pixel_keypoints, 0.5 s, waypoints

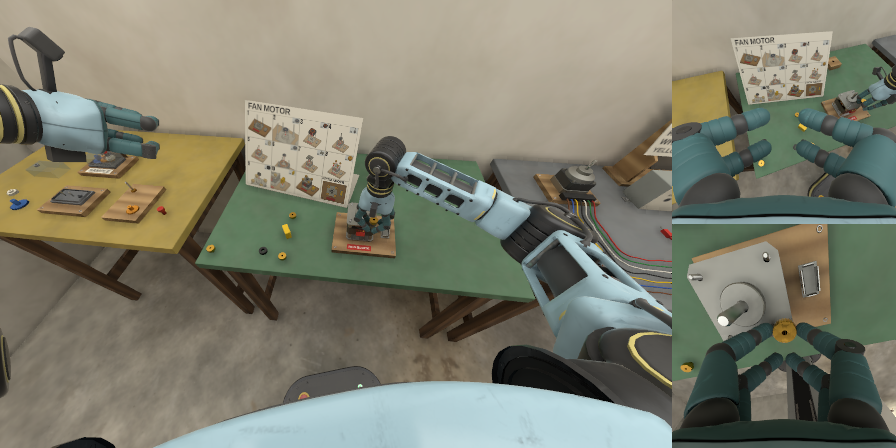R 102 1 630, 0 61 79, 95 26 -20, 22, tips 19 -18 131, 19 20 132, -19 9 128, -19 -9 129. L -302 -153 374, 35 -24 90, 90 34 -26, 24, tips 19 20 109, 19 -20 109, -19 -20 109, -19 20 109. Base. Camera 1441, 0 -61 -79

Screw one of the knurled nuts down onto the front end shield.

R549451505537505478546489530t500497500i500503500m500510502r500489502 L211343499329367499311358499t500500500i500500500m500500500r500500500 B500500500
